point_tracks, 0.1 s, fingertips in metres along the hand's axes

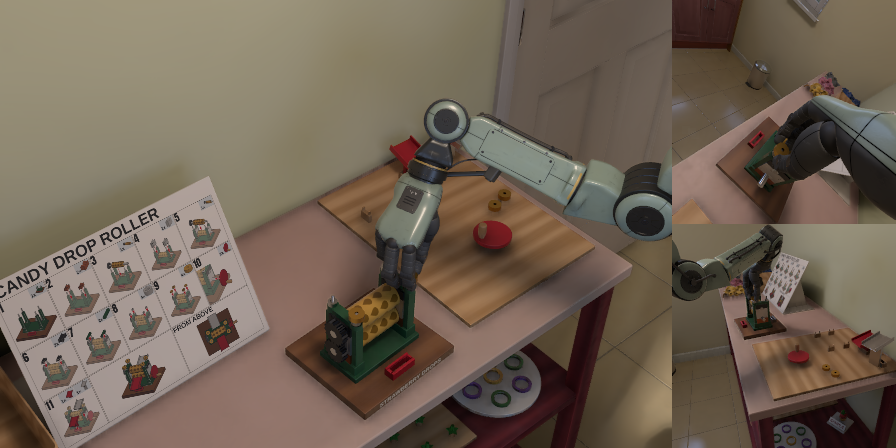R 124 82 1712, 0 76 65, -56 54 -62, 17, tips 18 38 149, 31 74 150, 8 75 149, -13 50 71. Base. Camera 1358, 0 -75 -66
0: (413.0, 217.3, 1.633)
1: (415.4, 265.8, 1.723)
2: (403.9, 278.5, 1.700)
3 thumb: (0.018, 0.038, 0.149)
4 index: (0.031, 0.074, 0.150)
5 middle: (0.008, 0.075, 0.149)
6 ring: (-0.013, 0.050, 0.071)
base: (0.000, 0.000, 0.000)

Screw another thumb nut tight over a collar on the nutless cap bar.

0: (413.9, 217.7, 1.633)
1: (415.2, 269.6, 1.716)
2: (405.2, 275.3, 1.706)
3 thumb: (0.022, 0.058, 0.142)
4 index: (0.029, 0.062, 0.147)
5 middle: (0.008, 0.066, 0.146)
6 ring: (-0.013, 0.051, 0.068)
